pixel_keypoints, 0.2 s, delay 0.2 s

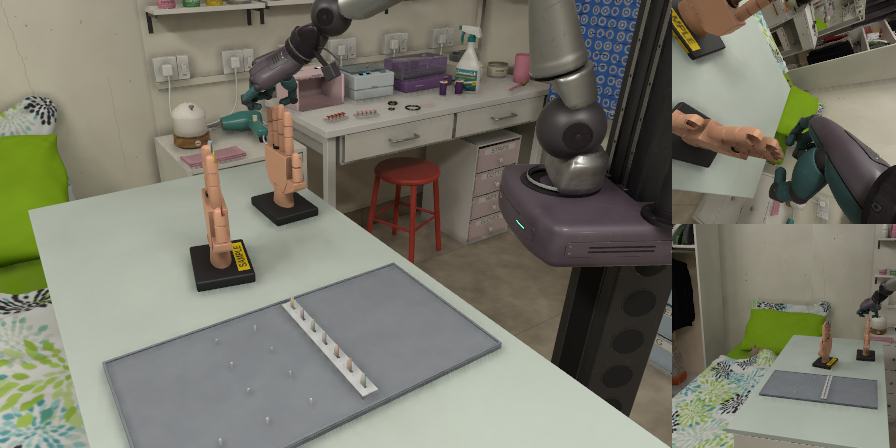R -136 -239 1135, -12 50 86, -94 21 -25, 22, tips 17 21 106, 17 72 108, 6 44 74, -10 41 65, -21 39 59. Base. Camera 528, 0 -89 -46

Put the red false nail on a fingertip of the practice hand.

R439229427449304432425309428t499500500i500500500m500500500r500499501l500500500
